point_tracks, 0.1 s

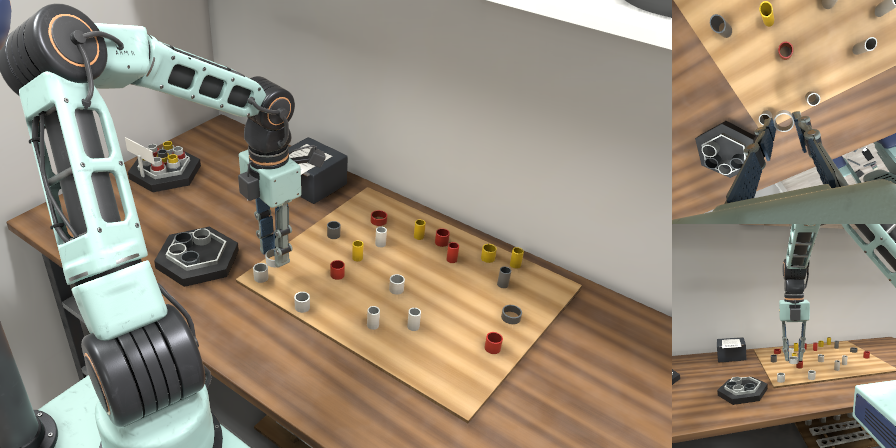R -107 42 1276, 0 80 60, 61 48 -63, 33. Base. Camera 907, 1 -80 -60
0: (270.0, 190.0, 1.204)
1: (265.1, 239.6, 1.293)
2: (282.0, 254.7, 1.259)
base: (0.000, 0.000, 0.000)

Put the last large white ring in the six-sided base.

0: (244.6, 182.2, 1.223)
1: (242.1, 231.6, 1.312)
2: (256.0, 245.7, 1.280)
